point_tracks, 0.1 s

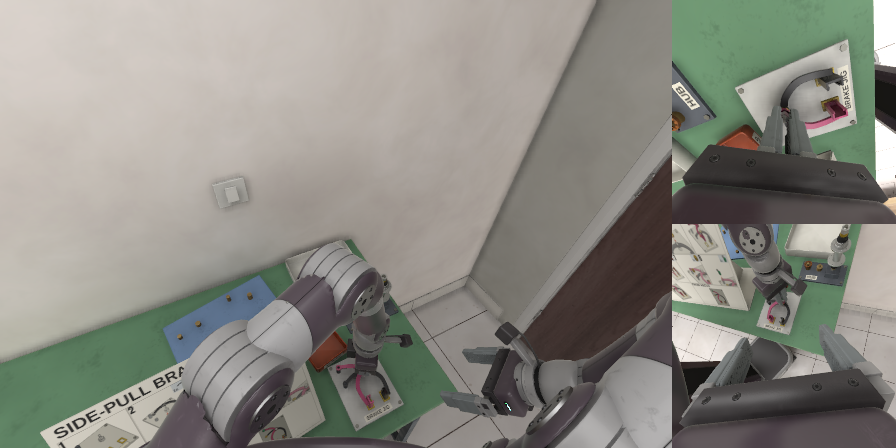R 236 287 614, -55 29 79, 62 -49 61, 94. L 72 366 831, 0 72 69, -12 68 -72, 11. Base. Camera 891, 0 -72 -70
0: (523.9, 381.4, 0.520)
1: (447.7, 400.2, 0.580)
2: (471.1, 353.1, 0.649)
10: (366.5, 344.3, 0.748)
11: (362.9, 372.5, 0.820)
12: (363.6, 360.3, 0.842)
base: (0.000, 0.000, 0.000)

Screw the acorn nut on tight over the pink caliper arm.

0: (523.7, 381.2, 0.520)
1: (447.6, 400.1, 0.580)
2: (471.0, 353.0, 0.650)
10: (366.2, 344.0, 0.748)
11: (361.1, 369.3, 0.825)
12: (365.1, 362.7, 0.837)
